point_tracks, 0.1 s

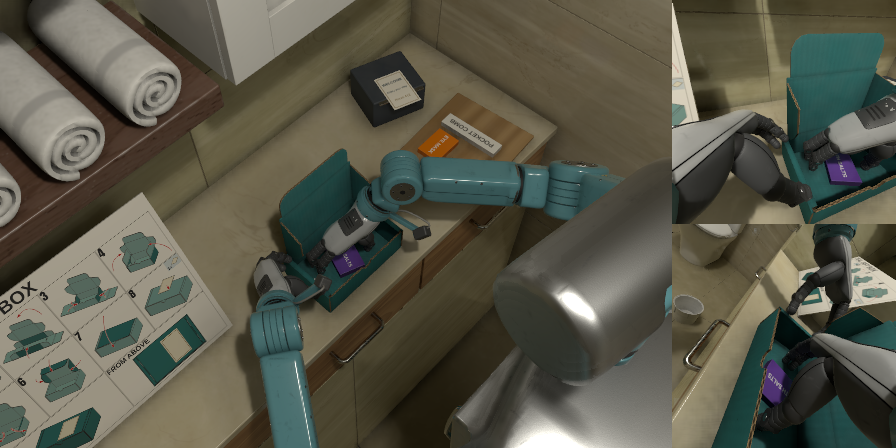R 15 59 1302, -1 42 91, -90 39 -19, 81, tips 15 -1 125, 21 96 125, 4 94 126. L -61 91 1225, 47 3 88, 73 54 -41, 70, tips 17 -4 124, 23 -88 125, 4 -90 125. Base. Camera 2010, -4 -53 -84
0: (344.9, 228.4, 1.193)
1: (367.9, 244.7, 1.312)
2: (318.1, 266.5, 1.292)
3: (0.015, -0.001, 0.125)
4: (0.021, 0.096, 0.125)
5: (0.004, 0.094, 0.126)
10: (260.1, 278.2, 1.120)
11: (318.6, 290.9, 1.206)
12: (281.3, 261.0, 1.244)
13: (0.017, -0.004, 0.124)
14: (0.023, -0.088, 0.125)
15: (0.004, -0.090, 0.125)
base: (0.000, 0.000, 0.000)

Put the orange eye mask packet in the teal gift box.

0: (344.7, 220.5, 1.174)
1: (367.9, 238.0, 1.292)
2: (317.7, 259.8, 1.273)
3: (0.015, -0.001, 0.124)
4: (0.021, 0.095, 0.125)
10: (263.6, 281.0, 1.132)
11: (321.2, 294.5, 1.218)
12: (284.2, 265.4, 1.257)
13: (0.015, -0.005, 0.124)
14: (0.021, -0.090, 0.125)
